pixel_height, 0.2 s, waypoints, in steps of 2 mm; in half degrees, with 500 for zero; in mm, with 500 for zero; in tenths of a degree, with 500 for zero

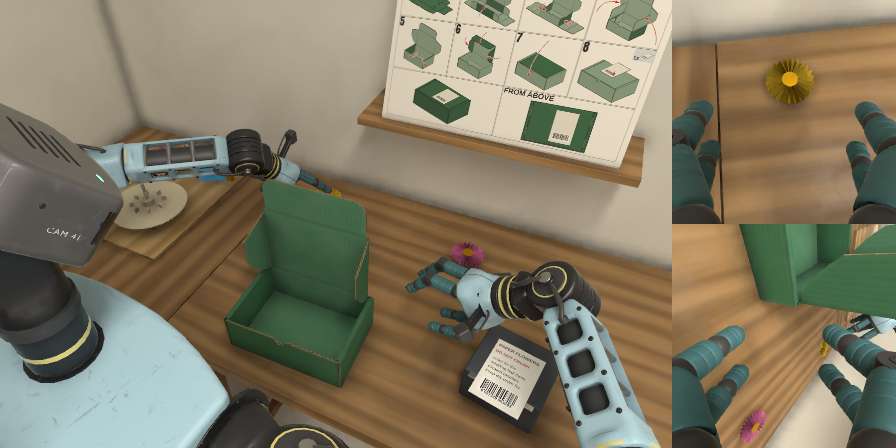R 135 616 514, -61 61 50, -48 -79 39, 59, tips 18 -38 131, 19 38 131, -19 38 131, -19 -39 131. L -98 662 883, 38 77 52, 82 0 -58, 109, tips 19 63 131, 19 -63 131, -19 -63 131, -19 63 131. Base. Camera 1509, -2 66 75, 100 3 0

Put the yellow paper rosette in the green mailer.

R430299446500500500501t500500500i500500500m500500500r500500500 L311181421509503494501t500500500i500499500m500501500r500500500 B500500500
